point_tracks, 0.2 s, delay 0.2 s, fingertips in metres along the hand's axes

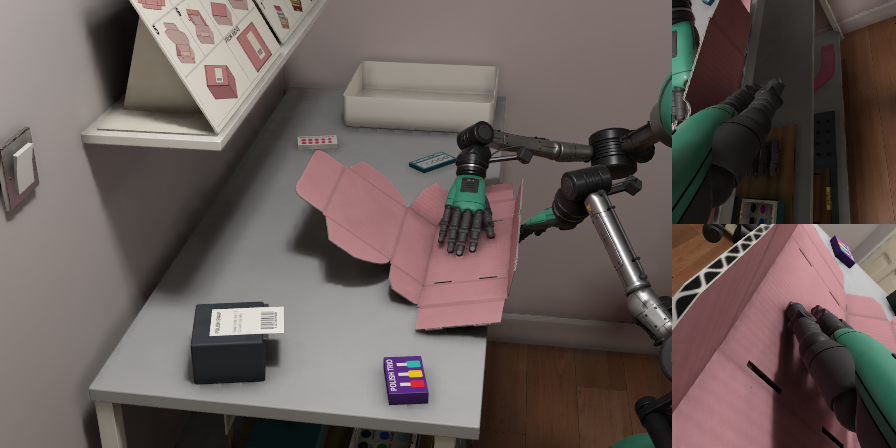R 268 43 1939, -3 95 32, -21 30 -93, 32, tips 53 105 73, 23 148 91, 0 157 98, -18 145 97, -39 120 88. L 399 72 1767, 5 92 39, 30 36 -88, 30, tips 55 -104 74, 27 -143 97, 4 -154 102, -15 -145 98, -30 -116 93. Base. Camera 1706, -2 -89 -45
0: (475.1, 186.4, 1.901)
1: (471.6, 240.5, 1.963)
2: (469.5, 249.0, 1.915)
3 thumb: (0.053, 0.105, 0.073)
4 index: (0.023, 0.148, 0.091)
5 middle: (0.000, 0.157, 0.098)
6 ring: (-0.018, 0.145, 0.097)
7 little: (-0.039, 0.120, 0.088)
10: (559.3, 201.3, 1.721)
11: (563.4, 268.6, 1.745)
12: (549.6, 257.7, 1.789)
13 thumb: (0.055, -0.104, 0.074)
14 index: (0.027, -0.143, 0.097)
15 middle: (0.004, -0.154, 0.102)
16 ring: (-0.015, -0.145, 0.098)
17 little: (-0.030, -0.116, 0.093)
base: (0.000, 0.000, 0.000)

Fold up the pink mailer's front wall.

0: (476.7, 192.9, 1.902)
1: (473.1, 246.3, 1.962)
2: (472.2, 252.9, 1.932)
3 thumb: (0.057, 0.103, 0.076)
4 index: (0.030, 0.133, 0.106)
5 middle: (0.006, 0.140, 0.115)
7 little: (-0.040, 0.123, 0.085)
10: (541.8, 189.4, 1.732)
11: (555.4, 256.9, 1.740)
12: (538.0, 251.3, 1.784)
14 index: (0.026, -0.143, 0.097)
16 ring: (-0.018, -0.146, 0.096)
17 little: (-0.044, -0.124, 0.081)
base: (0.000, 0.000, -0.001)
